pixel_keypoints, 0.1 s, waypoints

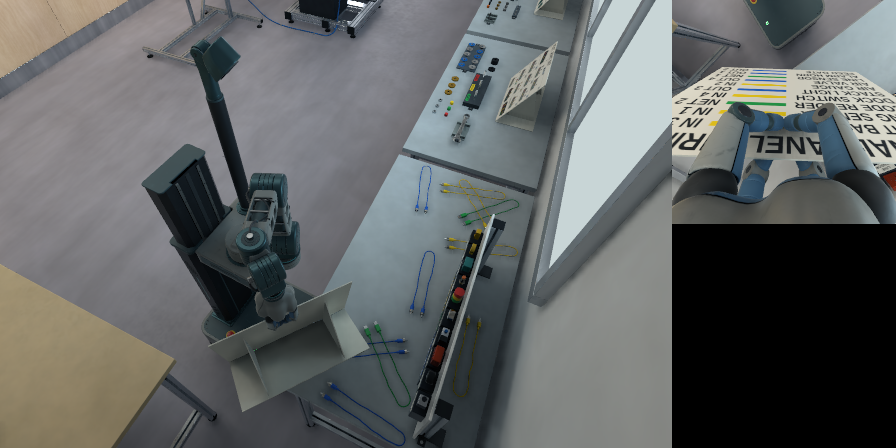R -155 262 1119, 1 59 81, 95 23 -18, 2, tips 0 -13 152, 12 0 151, 0 9 159, -9 0 158. Base. Camera 1385, -1 -59 -81

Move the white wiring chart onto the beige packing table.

R401635474408660476412663476t500509495i474501481m500452453r547500454
